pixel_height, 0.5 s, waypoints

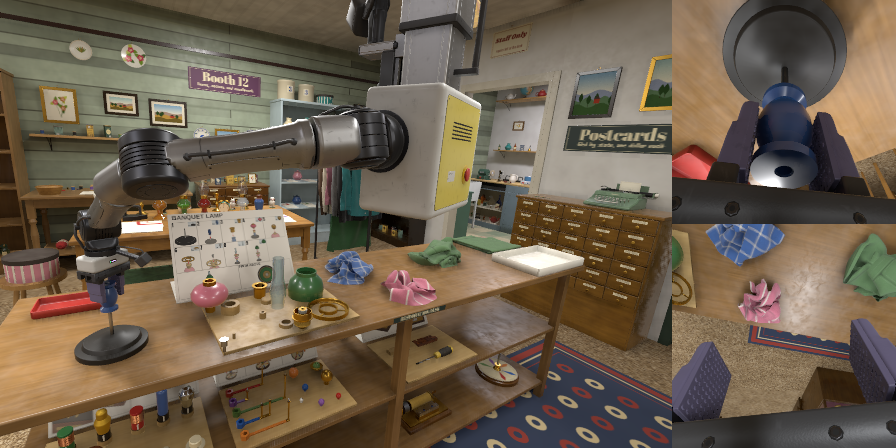R 187 -63 1402, 0 100 0, 58 0 81, 94. L -538 379 752, 0 100 0, -25 0 -97, 39. Base. Camera 524, 1 23 97, 100 -6 0

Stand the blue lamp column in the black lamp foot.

R382132587 L107302118501500500489 B500500500
